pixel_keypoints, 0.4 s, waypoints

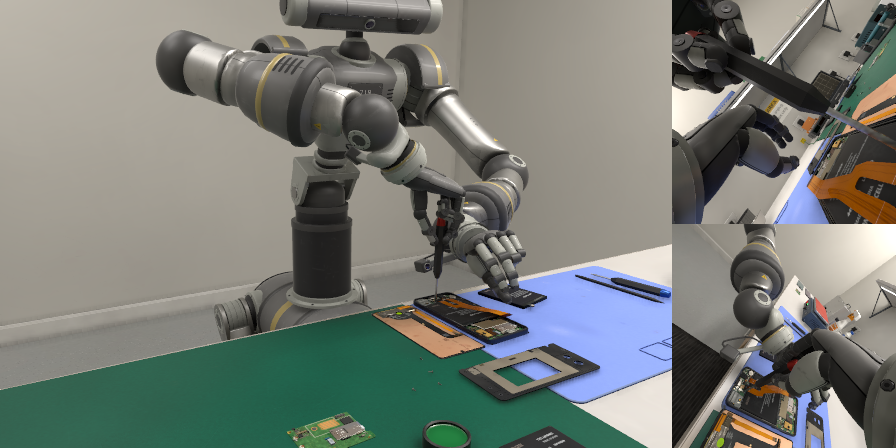R 149 19 763, 12 97 22, 91 -19 36, 2, tips 13 32 104, 20 47 106, 5 47 105, -8 36 47, -19 35 43. L 225 86 695, 30 73 -62, 15 60 78, 19, tips 13 -24 104, 20 -55 105, 6 -55 105, -8 -34 56, -18 -32 50. Camera 298, 0 -97 -23

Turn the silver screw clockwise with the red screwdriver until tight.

R594400507594524505606522497t502510496i498493497m500494497r500500500l500500500 L627499499666608502670583497t500501500i501500500m500500500r500500500l500500500
